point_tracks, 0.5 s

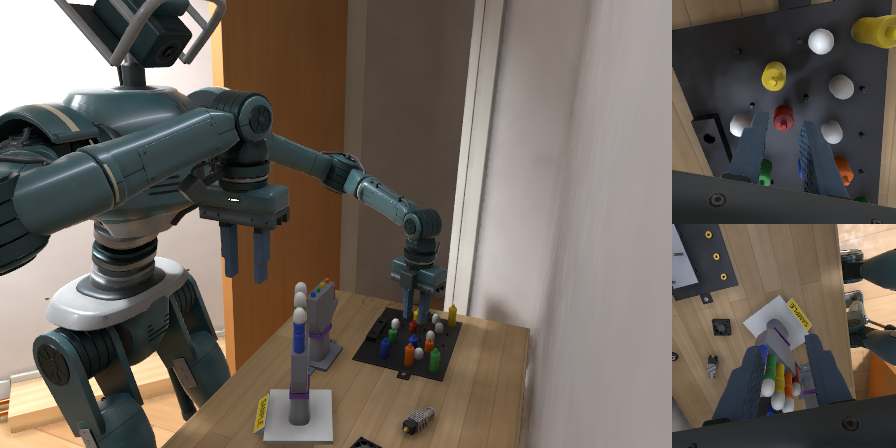R -123 63 722, -3 95 32, -93 -15 35, 35. L 172 198 1147, -3 95 32, 72 24 -65, 27. Base. Camera 596, 3 -95 -32
0: (242.8, 184.2, 0.683)
1: (263.0, 272.7, 0.712)
2: (228.0, 265.6, 0.731)
10: (418.2, 263.1, 1.108)
11: (422.8, 317.7, 1.132)
12: (405.2, 310.1, 1.162)
base: (0.000, 0.000, 0.000)

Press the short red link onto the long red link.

0: (242.8, 184.3, 0.683)
1: (263.0, 272.7, 0.712)
2: (228.0, 265.6, 0.731)
10: (417.2, 274.2, 1.116)
11: (421.8, 328.2, 1.139)
12: (404.4, 320.4, 1.170)
